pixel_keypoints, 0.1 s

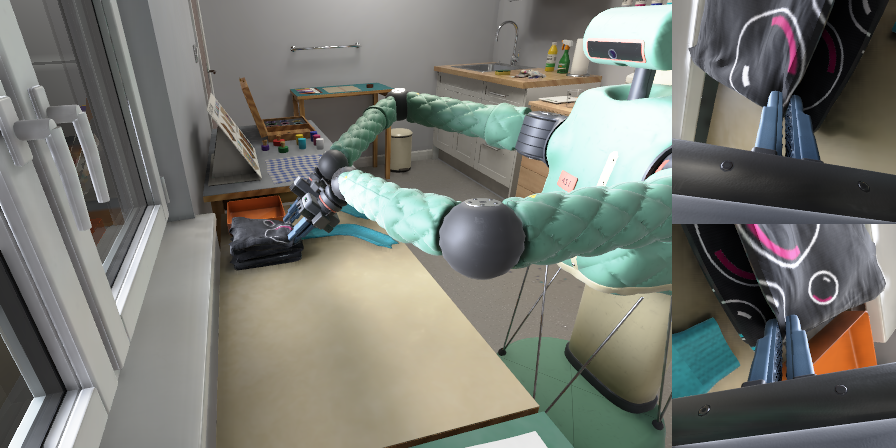R -140 -13 1196, -63 77 7, -74 -58 -34, 6. L -113 35 1094, -69 66 28, 68 48 56, 5. Base. Camera 577, -4 -89 -45

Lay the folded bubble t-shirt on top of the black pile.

R480448503457498502452493505 L490476504462523502457518506 B500500500
